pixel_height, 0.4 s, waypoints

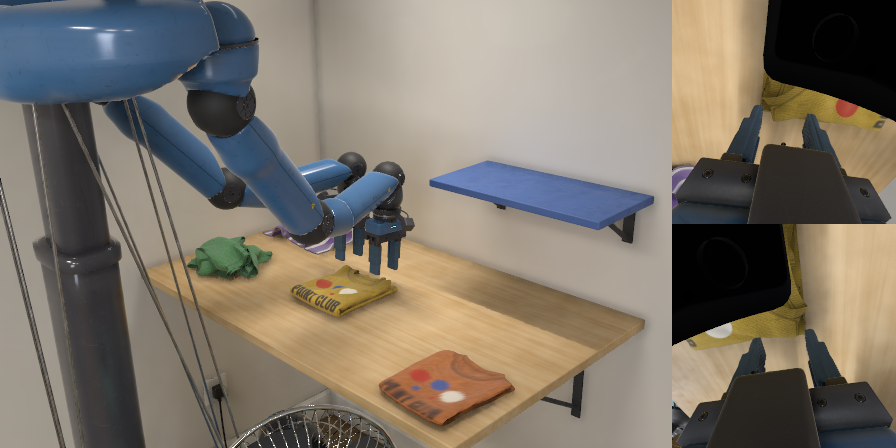R 88 741 1715, -6 100 -5, 75 8 66, 50. L 5 740 1808, -6 100 -6, -75 -8 -66, 50. Base. Camera 815, -1 34 94, 100 4 0

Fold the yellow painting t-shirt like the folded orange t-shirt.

R380276049499500502500 L345262050499500502500 B500500500
